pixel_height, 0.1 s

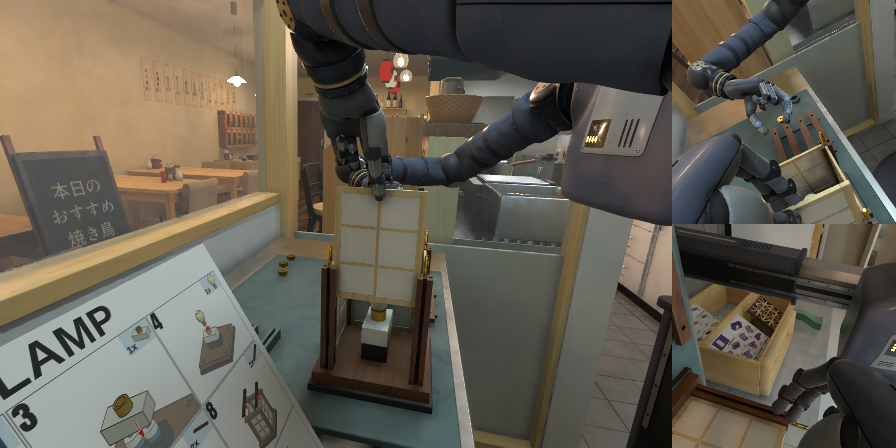R 108 182 678, -16 49 -86, 98 -3 -21, 36, tips 15 21 124, 24 72 125, 6 73 125, -10 40 66, -21 39 59. L 58 64 448, 22 97 -5, -20 0 -98, 0, tips 15 -41 125, 24 -54 126, 6 -55 125, -10 -43 56, -22 -42 51. Base. Camera 380, 1 24 97, 100 -2 0

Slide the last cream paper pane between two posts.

R387230198500500500501t500500500i500500500m500500500r500500500l500500500 L377224267500500500500t504480492i498511495m499508496r500500500l501500500 B500500500
